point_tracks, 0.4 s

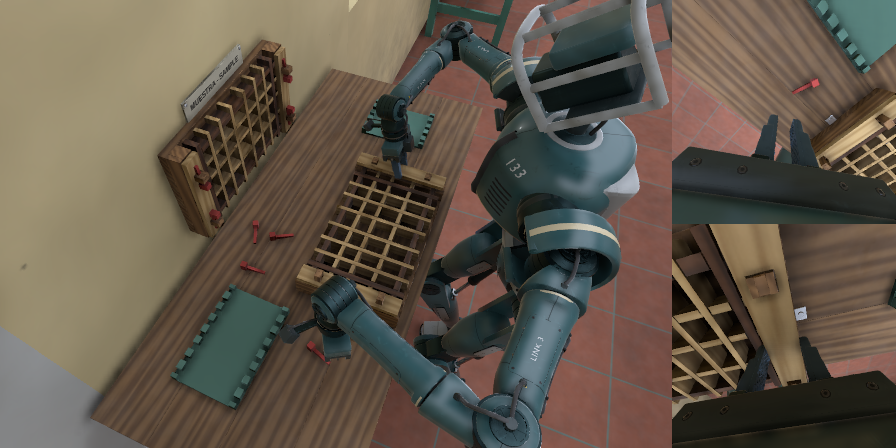R 187 -161 1292, 23 65 73, 38 -75 54, 41. L -5 243 894, -1 58 81, -13 -81 58, 18. Base. Camera 1039, 1 -59 -81
0: (394.4, 134.4, 1.205)
1: (396.6, 174.5, 1.276)
2: (403.1, 160.1, 1.309)
10: (333.1, 320.3, 0.797)
11: (331.4, 335.7, 0.905)
12: (333.8, 354.0, 0.883)
base: (0.000, 0.000, 0.000)

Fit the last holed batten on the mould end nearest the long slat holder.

0: (393.8, 139.0, 1.218)
1: (396.4, 177.2, 1.292)
2: (401.8, 165.2, 1.319)
10: (333.2, 320.3, 0.797)
11: (331.4, 335.7, 0.905)
12: (333.9, 354.0, 0.883)
